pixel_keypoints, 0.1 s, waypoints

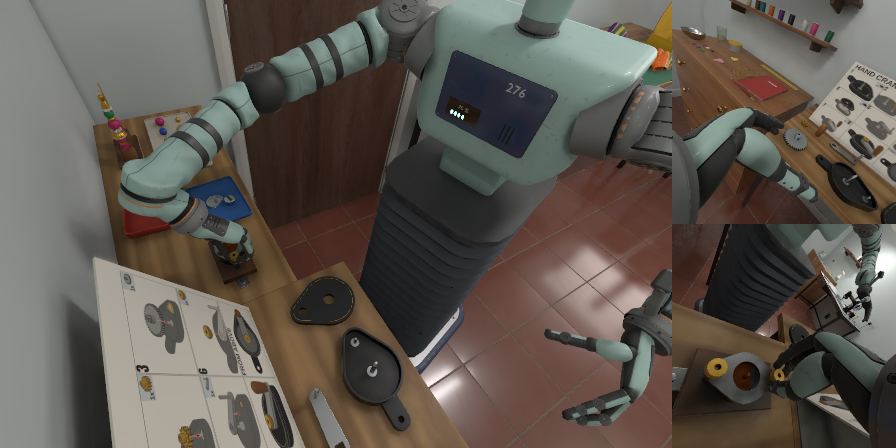R -197 59 644, -8 65 76, 99 10 1, 14, tips 9 25 104, 20 52 105, 4 50 104. L 307 201 450, -92 15 37, 6 -86 50, 81, tips 13 10 103, 18 -89 104, 3 -89 105. Base. Camera 601, 8 -65 -76

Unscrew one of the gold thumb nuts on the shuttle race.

R388481502391537510407549494t501499499i500503500m500502501 L838720501714662501735782501 B500500500
